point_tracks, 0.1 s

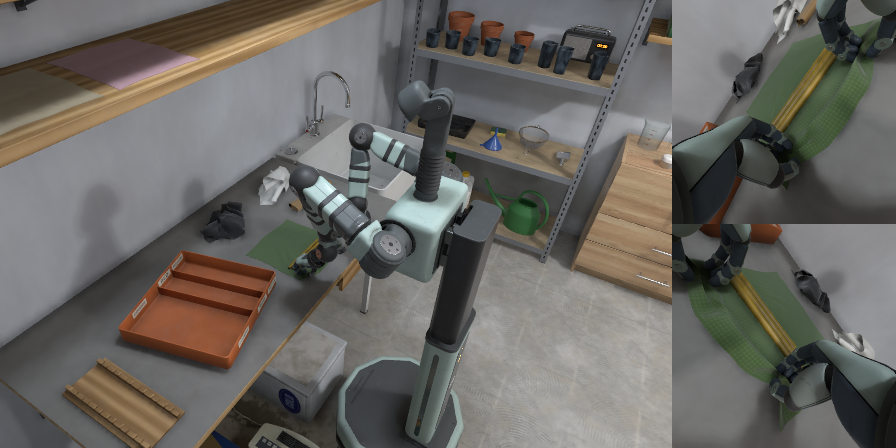R -15 95 1773, -6 79 61, -90 -30 31, 13, tips 14 34 100, 18 56 104, 4 62 104, -10 64 102. L -100 177 1664, -3 77 64, 77 42 -48, 19, tips 14 -30 102, 18 -57 104, 4 -66 105, -10 -63 102. Base. Camera 2039, 3 -78 -62
0: (332.7, 223.1, 1.700)
1: (334.9, 249.5, 1.768)
2: (327.1, 246.8, 1.778)
3: (0.014, 0.034, 0.100)
4: (0.018, 0.056, 0.104)
5: (0.004, 0.062, 0.104)
6: (-0.010, 0.064, 0.102)
10: (306.3, 247.9, 1.588)
11: (310.8, 275.5, 1.655)
12: (302.7, 270.2, 1.674)
13: (0.014, -0.030, 0.102)
14: (0.018, -0.057, 0.104)
15: (0.004, -0.066, 0.105)
16: (-0.010, -0.063, 0.102)
base: (0.000, 0.000, 0.000)

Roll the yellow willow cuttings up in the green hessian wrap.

0: (333.1, 223.5, 1.701)
1: (339.1, 251.2, 1.764)
2: (324.2, 246.0, 1.783)
3: (0.013, 0.012, 0.104)
4: (0.018, 0.068, 0.106)
5: (0.004, 0.068, 0.105)
6: (-0.010, 0.067, 0.102)
10: (306.7, 248.8, 1.588)
11: (314.0, 278.0, 1.649)
12: (300.8, 269.6, 1.680)
13: (0.013, -0.011, 0.105)
14: (0.018, -0.068, 0.106)
15: (0.003, -0.067, 0.105)
16: (-0.010, -0.067, 0.102)
